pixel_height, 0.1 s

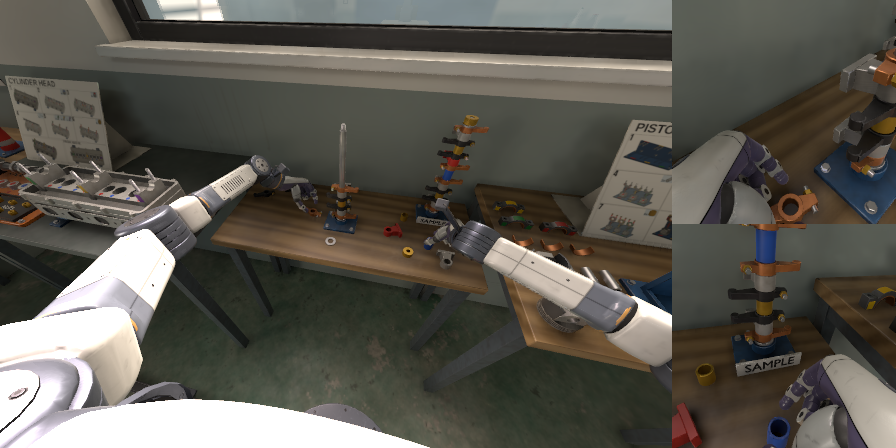R 298 525 451, -33 87 38, 75 0 66, 22, tips 15 21 125, 15 73 125, 7 44 74, -10 40 66, -21 39 60. L -92 534 611, 42 87 -27, -54 0 -84, 24, tips 15 -19 124, 15 -75 125, 6 -43 74, -10 -40 66, -21 -39 60. Base. Head 12 46. Camera 582, 0 72 69, 100 0 0

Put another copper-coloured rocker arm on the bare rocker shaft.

R431239038500500500501t500500500i500500501m500500500r500500500l501500500 L309204047500500500499t499500500i500500500m500500500r500500500l500500500 B500500500 E500500
